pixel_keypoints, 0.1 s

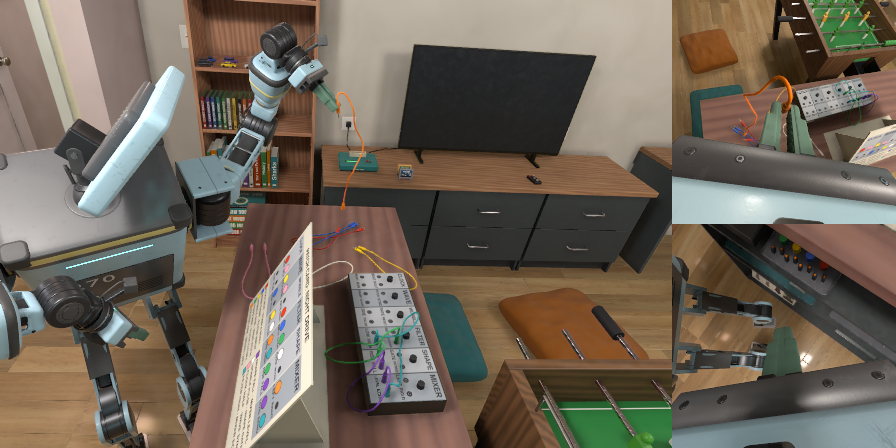R -423 239 895, 27 50 82, 77 40 -49, 0. L -5 -306 1065, 67 73 16, -36 50 -79, 9. Base. Camera 781, 7 -83 -55

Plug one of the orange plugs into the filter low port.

R265637500302658502309667498 L468270492491330480496328472 B500500500
